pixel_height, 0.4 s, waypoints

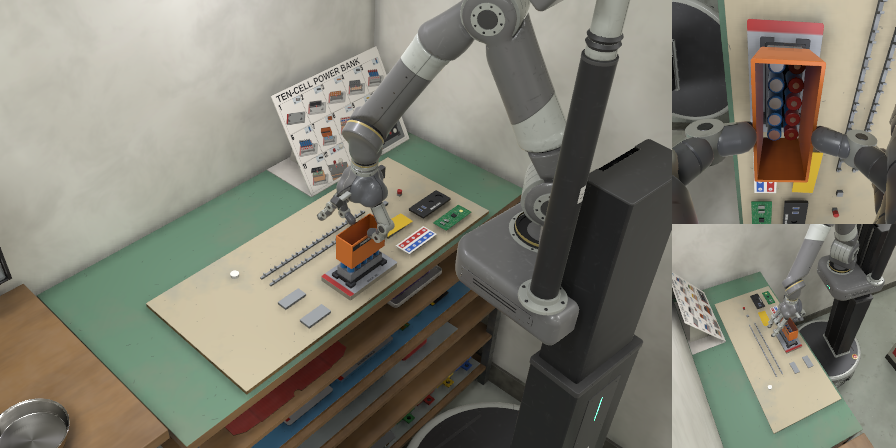R 55 1122 1354, -2 100 4, -71 -4 70, 43, tips 0 -34 159, 30 102 174, 0 32 161, -30 95 176. Base. Camera 1278, 0 63 77, 100 0 0

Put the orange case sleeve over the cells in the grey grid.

R361236136504500501485t500509496i500506496m500485494r500501500 B500500500
